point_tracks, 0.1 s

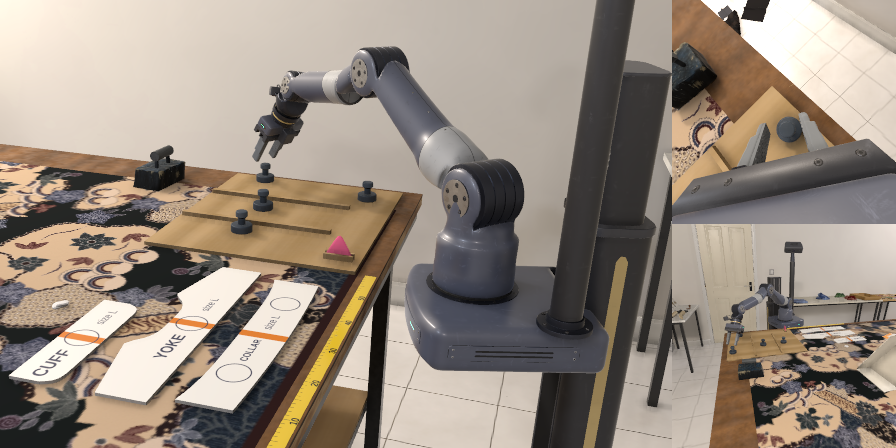R -178 -177 2011, -41 65 64, 70 -22 68, 44. Base. Camera 614, 4 -94 -35
0: (282.0, 118.1, 1.934)
1: (254.6, 155.1, 1.989)
2: (273.9, 151.0, 2.032)
base: (0.000, 0.000, 0.000)

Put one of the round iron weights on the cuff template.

0: (281.7, 126.0, 1.941)
1: (254.4, 162.7, 1.996)
2: (273.7, 158.4, 2.039)
